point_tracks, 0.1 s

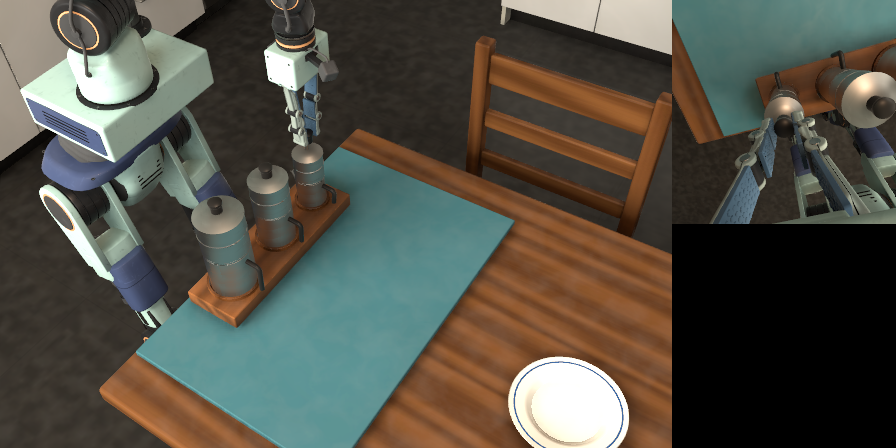R -53 -168 1341, 6 68 73, -57 62 -53, 22. Base. Camera 1090, -7 -67 -74
0: (298.7, 72.0, 1.253)
1: (312.1, 121.5, 1.352)
2: (298.0, 134.7, 1.330)
base: (0.000, 0.000, 0.000)

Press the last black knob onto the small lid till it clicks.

0: (297.5, 75.2, 1.261)
1: (309.0, 126.0, 1.357)
2: (299.0, 135.5, 1.341)
